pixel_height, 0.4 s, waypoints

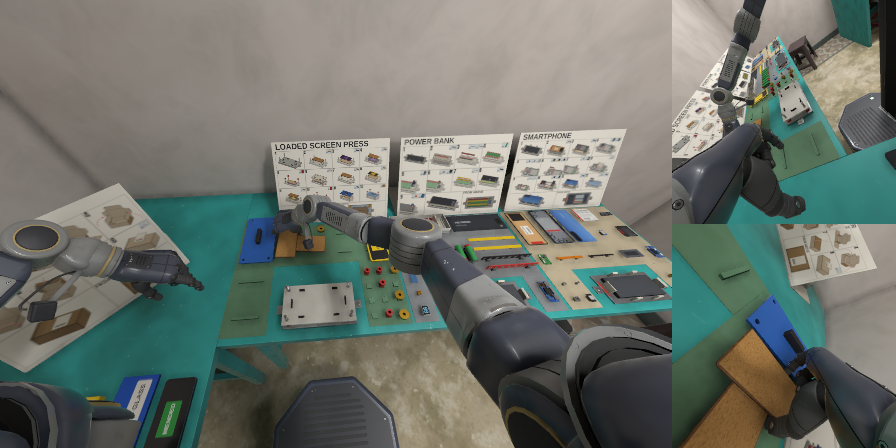R -174 647 515, -4 93 37, -100 -2 -5, 43, tips 15 8 124, 15 87 125, 6 44 63, -10 42 56, -22 42 51. L -365 498 222, 1 100 1, -97 1 -25, 51, tips 15 -2 124, 15 -92 126, 6 -44 74, -10 -40 66, -21 -39 59. Base. Camera 667, 0 76 65, 100 0 0

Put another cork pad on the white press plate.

R287230034500499500485t501521498i501478498m500500500r500502499l501499500 L178290169500498500499t500501500i500500500m500500500r500500500l499500499 B500500500
